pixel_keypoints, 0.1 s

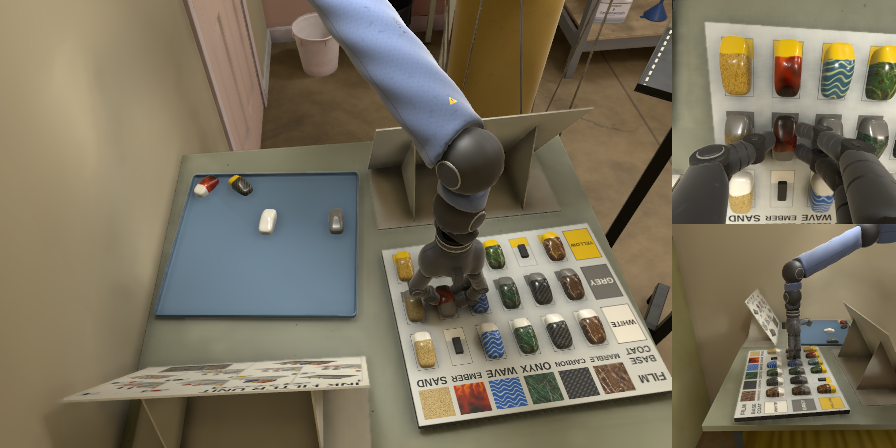R 207 135 946, 10 60 79, 99 -14 -2, 22, tips 0 -21 175, 15 23 178, -15 24 178. Base. Camera 886, -6 -61 -79

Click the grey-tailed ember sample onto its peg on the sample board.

R617552497601605497615603498t500523489i500479492m500480493 B500500500
